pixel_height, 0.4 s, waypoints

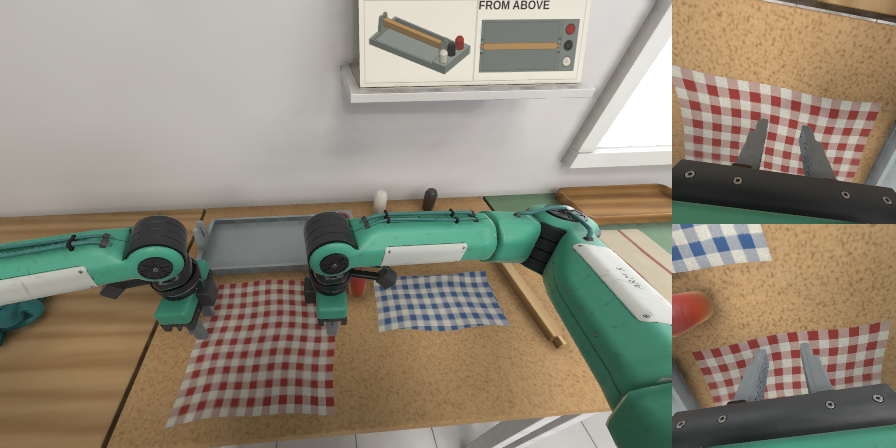R -7 500 283, 1 100 0, 5 0 -100, 36. L -250 499 274, 0 100 0, -5 0 100, 36. Base. Head -5 42. Camera 561, 0 67 74, 100 0 0

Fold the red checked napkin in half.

R322322055500500501500 L195326057500500500500 B500500500 E499500
